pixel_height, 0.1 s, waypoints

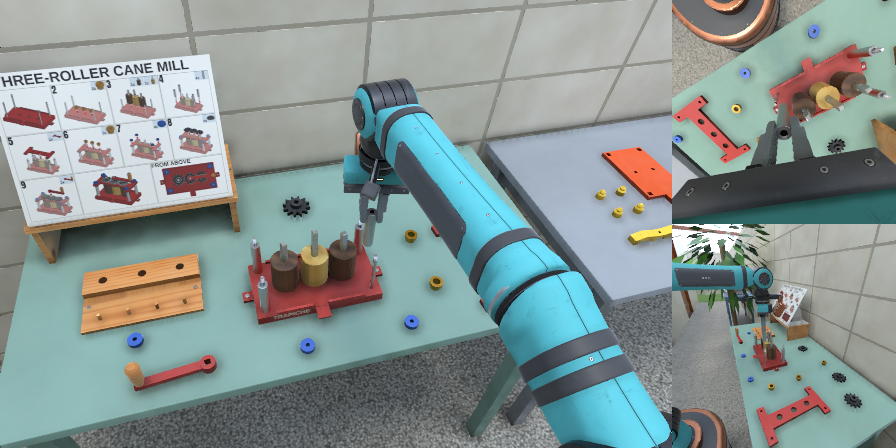R 87 624 629, -1 100 0, -100 -1 -1, 19. Camera 869, 3 72 69, 100 -4 0

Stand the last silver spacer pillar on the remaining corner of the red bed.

R380224215500501499481
